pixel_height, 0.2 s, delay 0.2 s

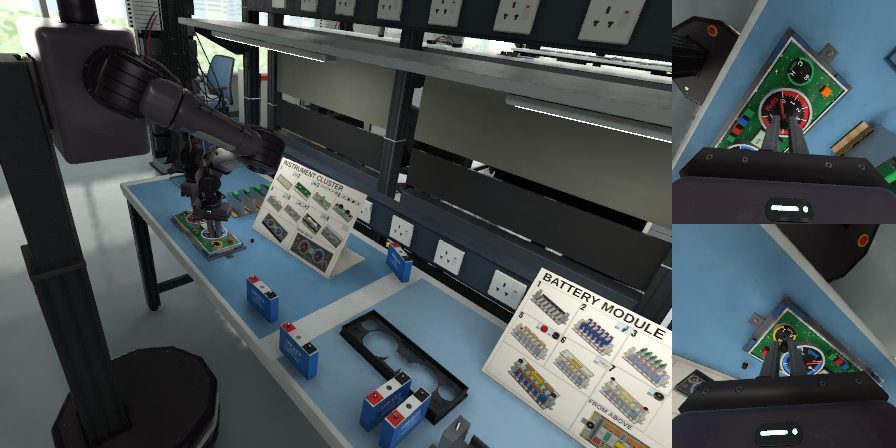R -348 686 1121, 1 99 14, -100 0 7, 12. L -461 691 1290, 0 100 0, 27 0 96, 12. Base. Camera 764, 4 48 88, 100 -9 0

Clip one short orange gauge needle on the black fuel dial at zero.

R214232078500500500488 L197209071500500500488 B500500500
